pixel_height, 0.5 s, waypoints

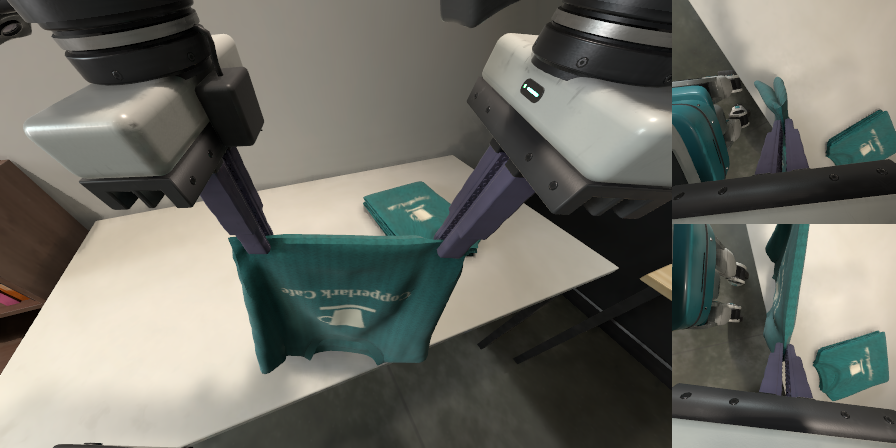R 126 187 162, -6 99 12, 2 -12 99, 6. L -87 188 168, 7 99 12, 3 -12 99, 6. Base. Camera 573, 0 70 71, 100 0 0

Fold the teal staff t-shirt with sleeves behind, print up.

R450241387500500500502 L257237386500500500501 B500500638
